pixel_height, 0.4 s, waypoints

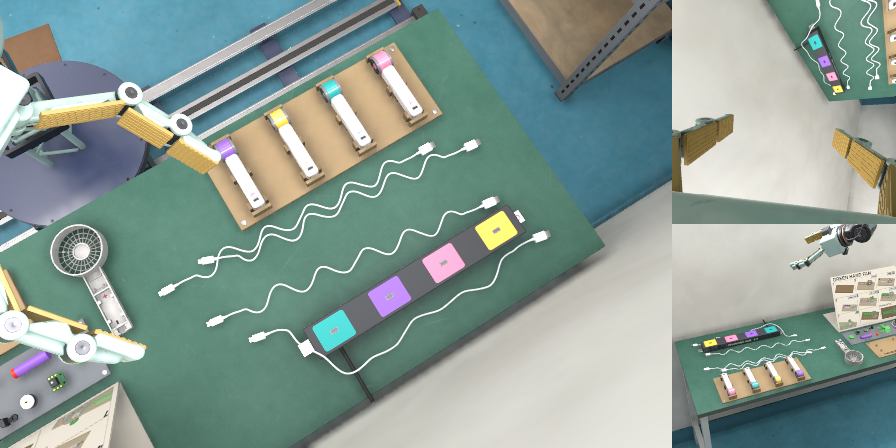R -134 510 77, 77 53 -34, 23 27 94, 176. Base. Camera 1024, 1 98 20, 100 -1 0

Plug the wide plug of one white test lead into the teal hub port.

R180252513500500500500 B500596500
